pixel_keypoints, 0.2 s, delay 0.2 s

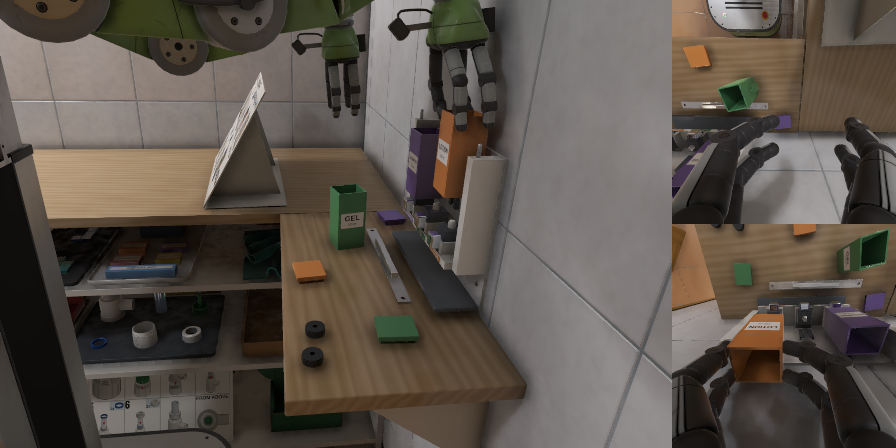R 176 -160 671, 12 92 38, -12 -37 92, 52, tips 19 -63 145, 18 5 143, -18 4 142, -18 -63 147. L 17 -232 928, 8 91 41, -11 -40 91, 72, tips 18 75 146, 18 -13 147, -18 -13 147, -18 70 147. Base. Camera 404, 2 -92 -40

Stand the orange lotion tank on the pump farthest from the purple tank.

R617207497628344512612334491t500513502i500486493m500488493r500512502 L503231500504320497510332503t500500500i500500500m500500500r500499500 B500500500
